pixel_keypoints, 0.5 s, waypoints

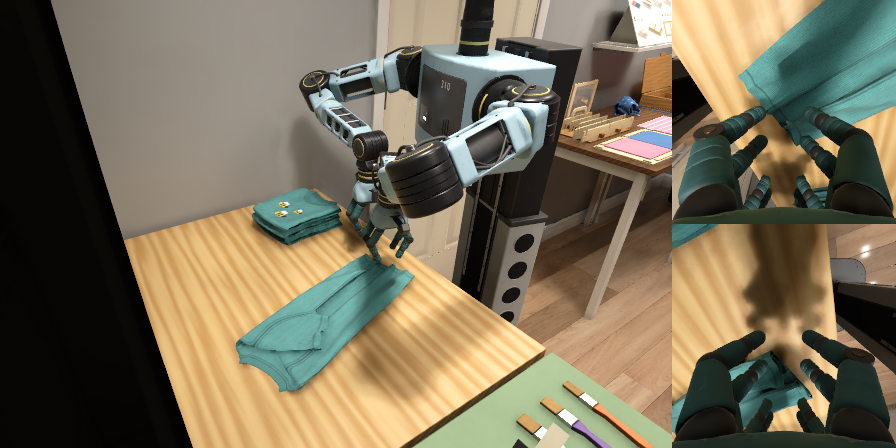R 87 8 1153, 2 89 45, 96 -14 24, 37, tips 18 -27 131, 19 27 131, -19 27 131, -19 -27 131. L 120 64 1058, -2 84 55, -96 14 -25, 38, tips 19 27 131, 19 -27 131, -19 -27 131, -19 26 131. Base. Camera 651, 0 -87 -50

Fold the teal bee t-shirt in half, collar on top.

R532440500t500499500i500500500m500500500r500500500 L553474500538541501557535499t500500500i500500500m500500500r500500500 B533458673
